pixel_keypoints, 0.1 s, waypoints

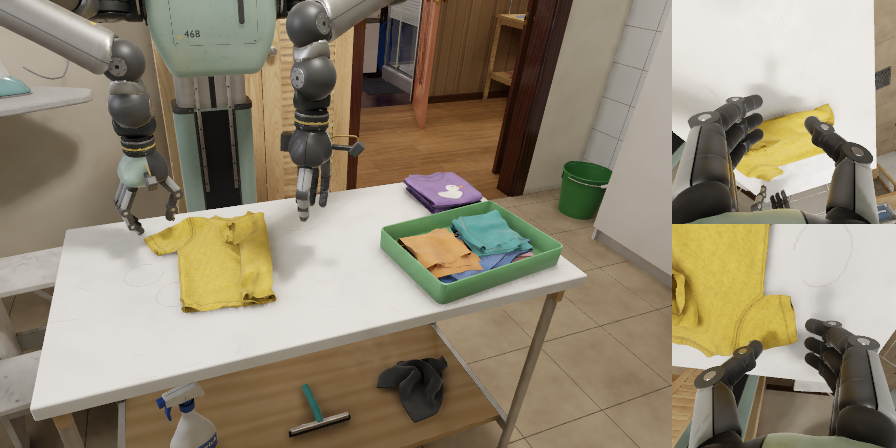R -375 -13 987, -3 85 52, -83 27 -49, 48, tips 0 -34 145, 23 32 147, 0 32 147, -23 32 147. L -53 -37 905, -7 89 44, -15 43 -89, 48, tips 0 34 145, 23 -32 147, 0 -33 147, -23 -32 147. Base. Camera 1374, 3 -86 -51

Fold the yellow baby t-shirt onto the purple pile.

R307417502332491500301503504t500500500i500500500m500500500r500500500 L474376501468478503475459498t500500500i500500500m500500500r500500500 B500499500
